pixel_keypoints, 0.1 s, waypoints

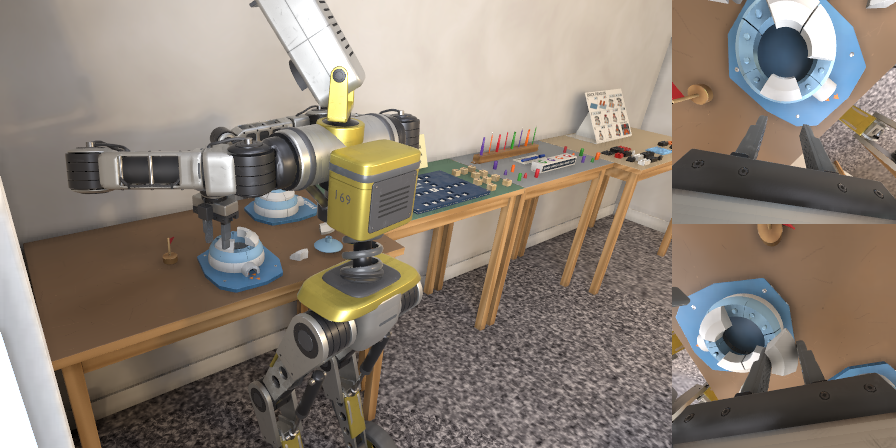R -311 -37 1351, -6 90 44, -56 -39 73, 34. L -306 44 1217, -6 89 44, 86 27 -44, 47. Base. Camera 701, 5 -90 -44

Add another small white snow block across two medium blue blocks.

R390429486395494489389484485 L366475488377546484362531493 B501500500
